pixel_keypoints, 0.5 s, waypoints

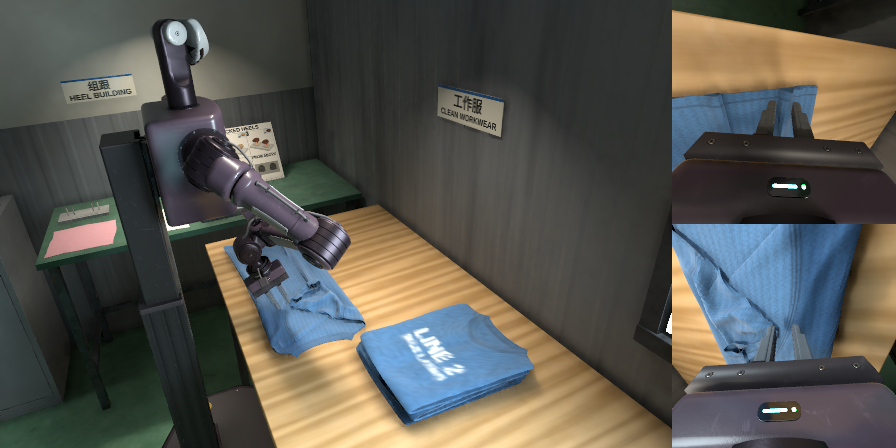R -157 225 1362, 38 76 52, -84 53 -15, 22. L -254 14 1803, 42 73 53, 82 -56 13, 22. Base. Camera 842, -6 -90 -44

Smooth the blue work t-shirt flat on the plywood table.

R436541482453588481440597477 L418443486434481485424487482 B500500500
